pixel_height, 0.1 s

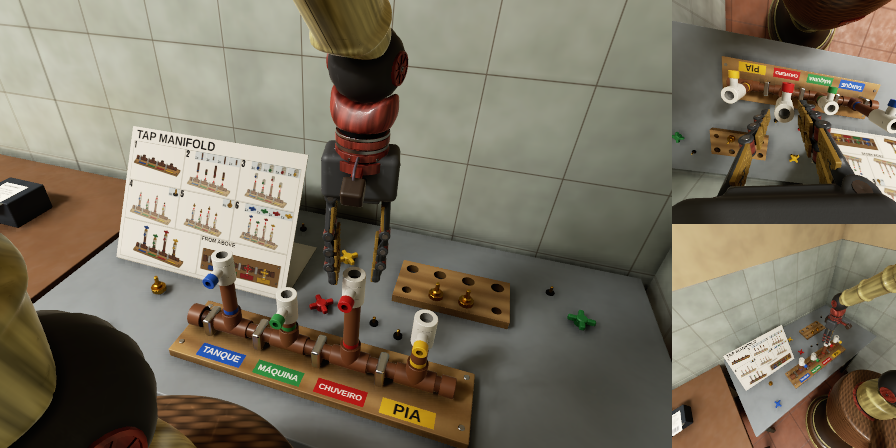R 34 395 471, 0 100 -1, -99 0 12, 46. Base. Camera 638, 1 57 82, 100 -2 0

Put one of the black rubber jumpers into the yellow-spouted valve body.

R365244275500500500476 B500500500
